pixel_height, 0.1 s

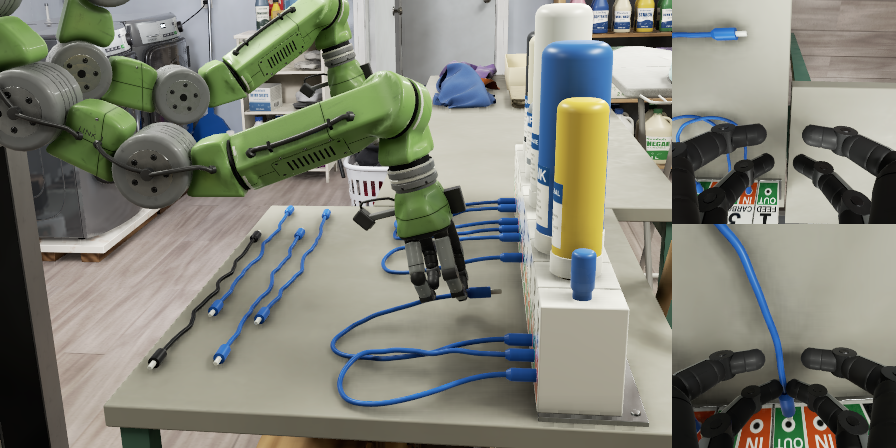R 129 421 1042, 26 96 -6, 21 0 98, 26, tips 18 -21 130, 18 21 130, -18 9 144, -18 -9 144. L 46 329 1602, 29 96 -5, 17 0 99, 26, tips 18 21 131, 18 -21 130, -18 -16 146, -18 16 146. Base. Camera 463, -1 29 96, 100 4 0

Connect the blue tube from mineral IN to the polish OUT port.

R455297035500502499499t500501500i500500501m500482491r500518490 L366138134500500500499t500500500i500500500m500500500r500500500 B500500500
